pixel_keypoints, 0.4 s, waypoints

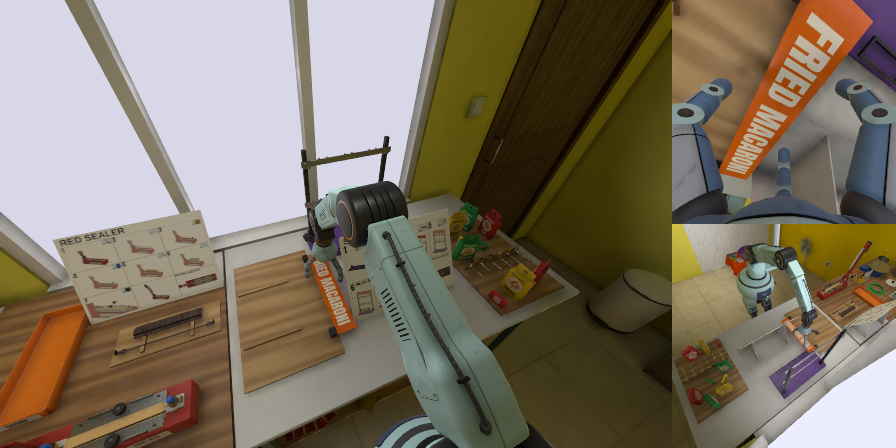R -40 172 928, 0 75 66, 93 -24 27, 124, tips 0 -70 147, 60 35 147, -61 35 147. Base. Camera 1578, 0 -75 -66

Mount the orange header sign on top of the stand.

R490543527471582524509565526t500500500i500500500m500500500 B500500500
